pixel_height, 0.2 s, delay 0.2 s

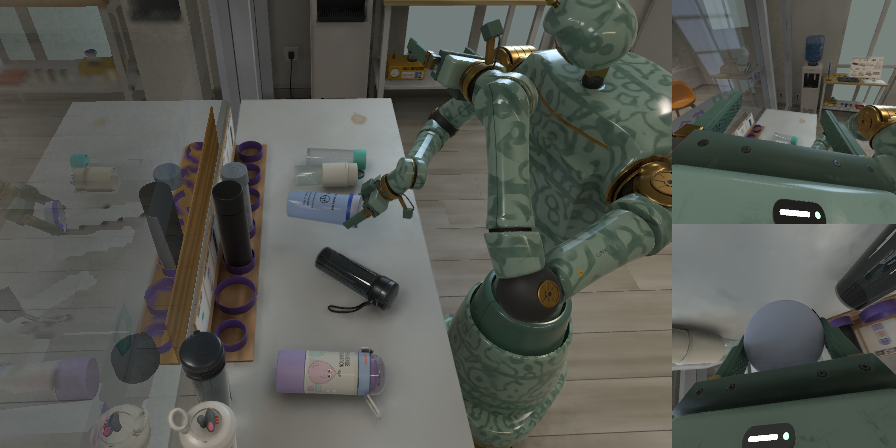R 63 981 1037, -67 74 10, -21 -7 -97, 87. L 200 441 896, -32 7 94, 91 28 29, 110. Base. Camera 1074, 1 70 71, 100 -2 0

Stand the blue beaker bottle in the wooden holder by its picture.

R336184163450546508490 L441049632
